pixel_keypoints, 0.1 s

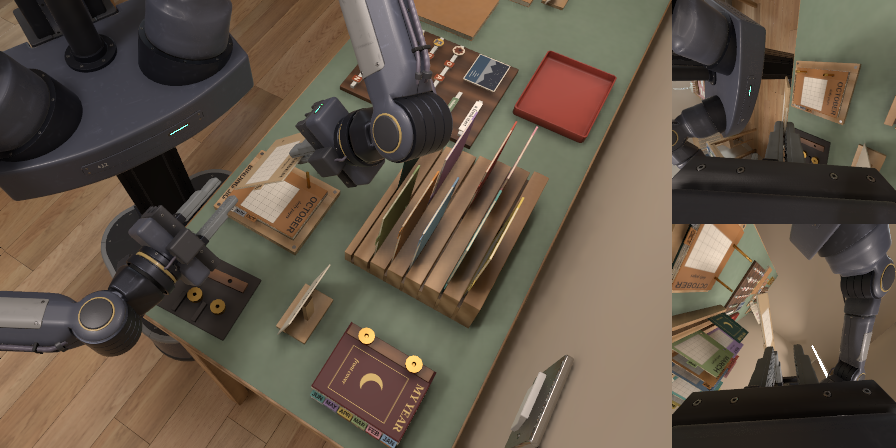R -164 -40 762, 54 -74 41, -61 -67 -42, 25. L -49 -100 768, -59 2 81, 61 67 42, 2. Base. Camera 1654, -1 -49 -87

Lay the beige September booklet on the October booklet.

R333554505399474505377441505 L516375500469400499461387501 B500500500
